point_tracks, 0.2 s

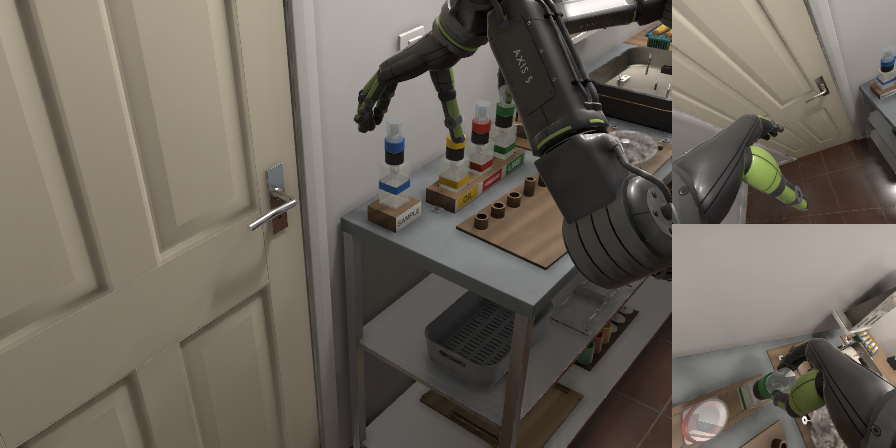R 396 -301 1612, 2 83 55, 4 -56 83, 26, tips 14 27 124, 23 68 125, 6 68 125, -10 43 56, -22 41 51. L 102 -127 902, 5 84 54, 86 24 -45, 96, tips 15 12 123, 21 -106 124, 4 -106 125, -13 -107 122, -28 -104 102. Base. Camera 831, -4 -84 -54
0: (511.9, 42.7, 1.545)
1: (507.5, 97.3, 1.592)
2: (504.3, 89.3, 1.631)
3: (0.014, 0.027, 0.124)
4: (0.023, 0.068, 0.125)
5: (0.006, 0.068, 0.125)
6: (-0.010, 0.043, 0.056)
7: (-0.022, 0.041, 0.051)
10: (414.9, 33.8, 0.837)
11: (455.5, 133.2, 0.876)
12: (373.8, 117.2, 0.928)
13: (0.015, 0.012, 0.123)
14: (0.021, -0.106, 0.124)
15: (0.004, -0.106, 0.125)
16: (-0.013, -0.107, 0.122)
17: (-0.028, -0.104, 0.102)
base: (0.000, 0.000, 0.000)

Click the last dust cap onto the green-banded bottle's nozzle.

0: (511.8, 43.2, 1.546)
1: (506.8, 96.4, 1.600)
2: (504.7, 91.0, 1.625)
3: (0.017, 0.052, 0.115)
4: (0.021, 0.054, 0.121)
5: (0.006, 0.057, 0.121)
6: (-0.011, 0.043, 0.056)
7: (-0.021, 0.041, 0.052)
10: (415.0, 33.8, 0.837)
11: (455.7, 133.2, 0.876)
12: (374.1, 117.3, 0.928)
